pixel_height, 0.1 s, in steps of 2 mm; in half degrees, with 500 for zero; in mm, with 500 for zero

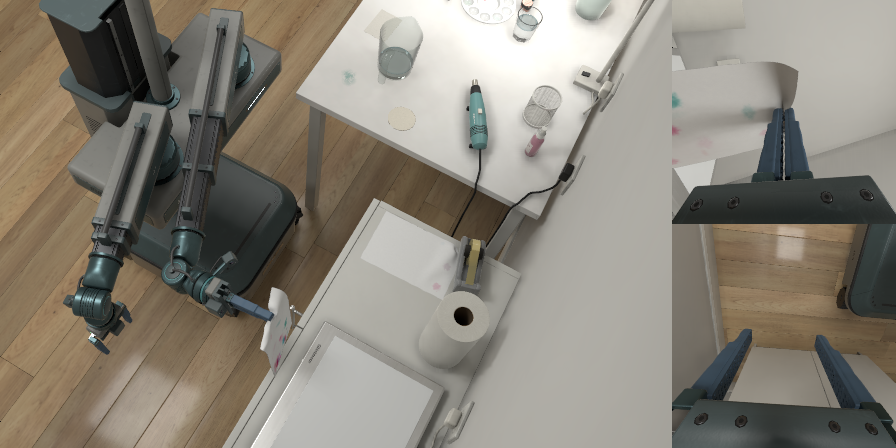R -431 1706 488, 0 100 0, 49 0 87, 80. L -52 1395 442, 83 -30 -46, -27 -95 15, 2. Camera 2423, 6 90 42, 100 -6 0

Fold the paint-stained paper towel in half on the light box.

R116334359 L267316514500500500498
